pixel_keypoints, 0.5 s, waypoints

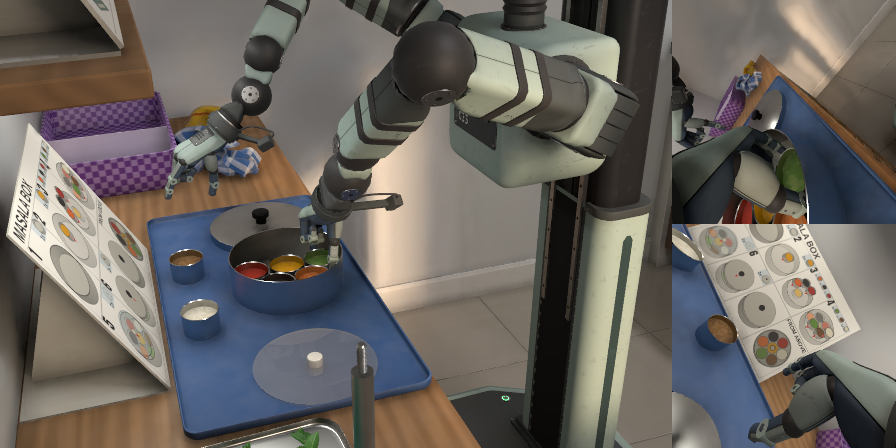R -257 -57 1372, -20 86 47, -85 9 -53, 48, tips 12 -2 104, 13 80 106, 5 37 62, -8 34 55. L -23 52 1267, -5 91 40, 42 39 -82, 41, tips 13 -2 105, 13 -74 105, 5 -37 53, -8 -35 47. Base. Camera 655, -4 -89 -44

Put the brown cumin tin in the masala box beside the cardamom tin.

R351375463369468463333471475t500501500m500500500r500500500 L485409457490529457469503460t500504500i500494500m500501508r500502507 B500500500
